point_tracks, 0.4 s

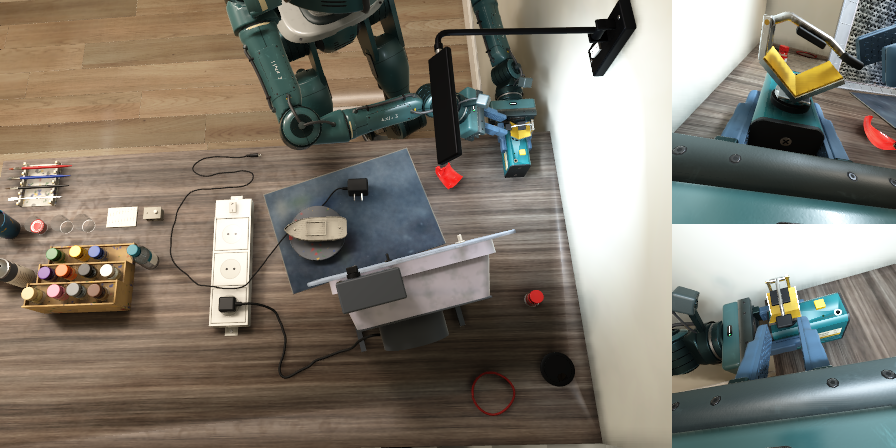R 395 -238 1282, 88 18 45, -3 95 -32, 30. L 451 -195 1339, 2 96 -29, -100 4 6, 50. Base. Camera 2039, -7 -32 -94
0: (460.9, 110.2, 1.228)
1: (498.8, 114.8, 1.290)
2: (500.1, 133.2, 1.274)
10: (509.1, 102.8, 1.374)
11: (500.7, 146.1, 1.342)
12: (529.1, 144.7, 1.337)
base: (0.000, 0.000, 0.000)

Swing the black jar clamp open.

0: (467.3, 113.2, 1.237)
1: (504.6, 117.7, 1.299)
2: (505.9, 136.0, 1.283)
10: (507.7, 107.1, 1.397)
11: (501.2, 150.1, 1.365)
12: (524.9, 149.0, 1.363)
